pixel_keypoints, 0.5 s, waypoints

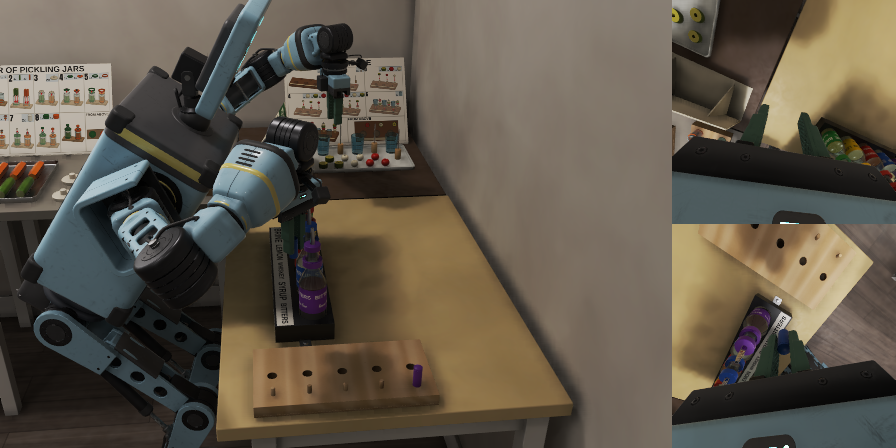R -79 38 1295, -2 89 46, -62 35 -70, 15. L -4 -287 1864, -1 89 45, 33 43 -84, 42. Base. Camera 861, 1 -89 -46

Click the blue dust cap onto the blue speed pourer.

R468374560472457553465462562 L498273500 B500500500
